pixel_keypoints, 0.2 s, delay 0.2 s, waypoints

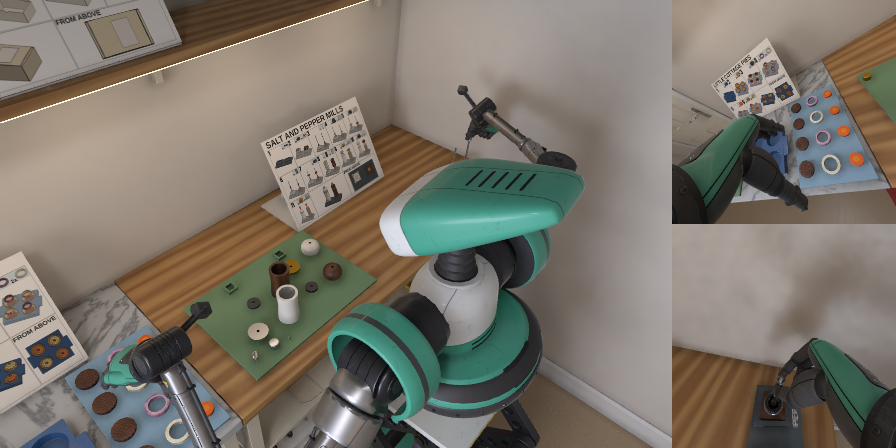R 462 -302 1680, -26 45 86, 81 -38 45, 2, tips 15 35 125, 16 60 126, 7 43 69, -10 41 61, -21 40 56. L -335 291 885, 0 76 66, 88 31 -35, 96, tips 15 12 123, 21 -106 124, 4 -106 125, -13 -107 122, -28 -104 102. Base. Camera 1037, 0 -76 -65

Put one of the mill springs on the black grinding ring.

R647362529628393528630392525t500503499i500496499m500500500r500499501l500500501 L295680500339761499291720500 B500501500
